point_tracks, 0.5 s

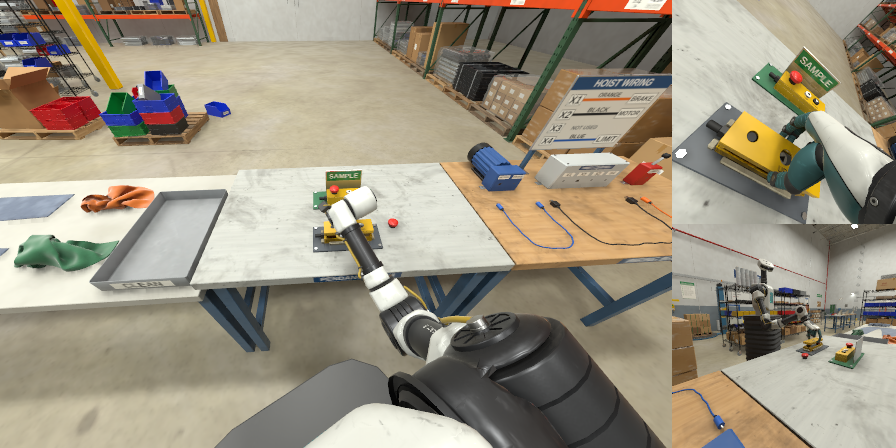R 44 6 810, 0 70 71, -7 -71 70, 51, tips 15 13 125, 24 79 125, 6 79 125, -10 42 56, -22 41 51. Base. Head -30 45. Camera 648, 0 -70 -71
0: (348.8, 198.7, 0.724)
1: (348.4, 231.8, 0.785)
2: (346.2, 217.7, 0.835)
3: (0.015, 0.013, 0.125)
4: (0.024, 0.079, 0.125)
5: (0.006, 0.079, 0.125)
6: (-0.010, 0.042, 0.056)
7: (-0.022, 0.041, 0.051)
base: (0.000, 0.000, 0.000)
head: (-0.524, 0.786)

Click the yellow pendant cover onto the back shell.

0: (348.5, 203.2, 0.737)
1: (347.9, 234.0, 0.803)
2: (346.2, 222.7, 0.843)
3: (0.019, 0.057, 0.110)
4: (0.022, 0.055, 0.120)
5: (0.005, 0.056, 0.118)
6: (-0.010, 0.042, 0.057)
7: (-0.021, 0.041, 0.052)
head: (-0.521, 0.786)
